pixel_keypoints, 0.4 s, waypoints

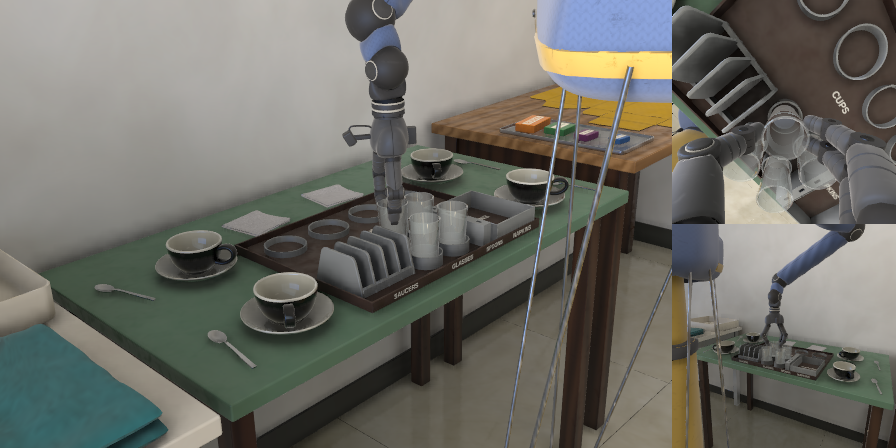R 105 -33 1474, 6 93 37, -6 -37 93, 48, tips 0 -36 176, 15 34 178, -15 36 178. Base. Camera 618, -5 -93 -37

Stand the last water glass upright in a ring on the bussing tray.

R552390503556488508553473498t500509498i500494499m500490498 B501500500
